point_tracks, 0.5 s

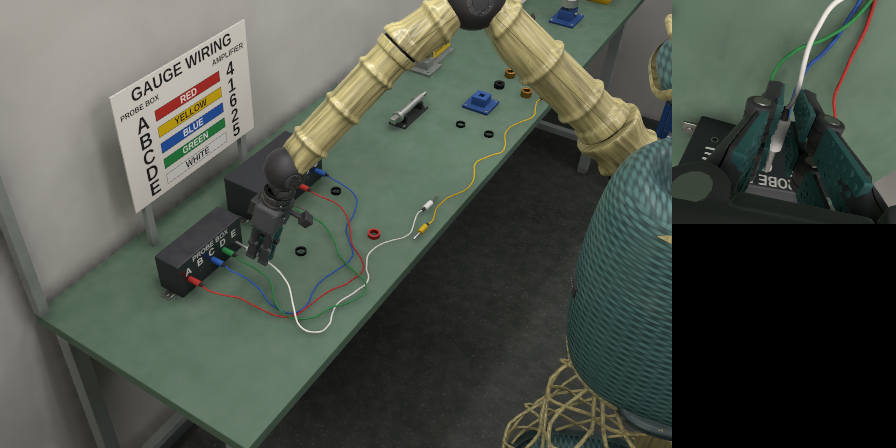R -164 60 1650, -27 73 63, -42 49 -76, 12. Base. Camera 1226, 0 -76 -65
0: (272.1, 209.7, 1.574)
1: (263.5, 246.7, 1.662)
2: (256.2, 254.4, 1.637)
base: (0.000, 0.000, 0.000)

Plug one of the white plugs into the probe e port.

0: (256.3, 204.1, 1.645)
1: (260.7, 242.4, 1.730)
2: (255.3, 247.2, 1.718)
